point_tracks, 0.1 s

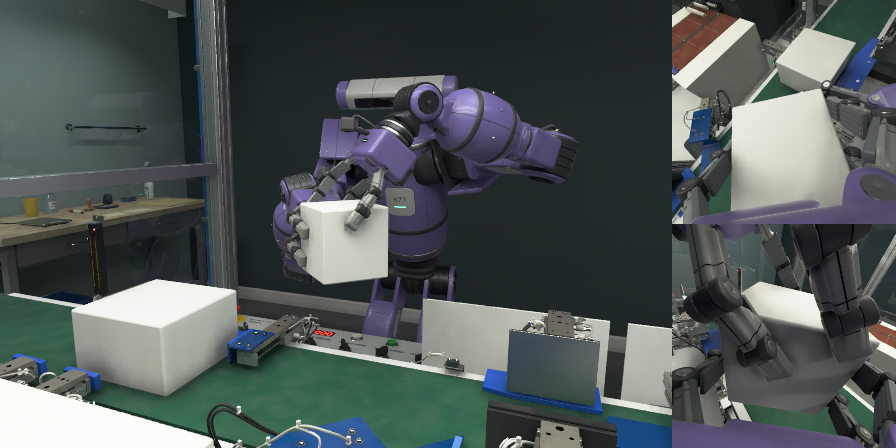R 4 35 867, 35 44 -83, -93 6 -36, 115. L 1 -9 835, -58 81 -10, -37 -15 92, 115. Camera 1299, -1 -99 -17
0: (316.1, 214.2, 0.967)
1: (372.2, 240.1, 0.891)
2: (300.7, 246.0, 0.843)
10: (375.5, 161.4, 0.847)
11: (321.5, 212.5, 0.897)
12: (351.4, 224.0, 0.773)

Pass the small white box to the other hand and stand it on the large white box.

0: (316.2, 214.3, 0.967)
1: (368.5, 240.4, 0.888)
2: (305.2, 245.6, 0.846)
10: (375.5, 161.4, 0.847)
11: (320.3, 212.0, 0.903)
12: (353.0, 224.6, 0.768)
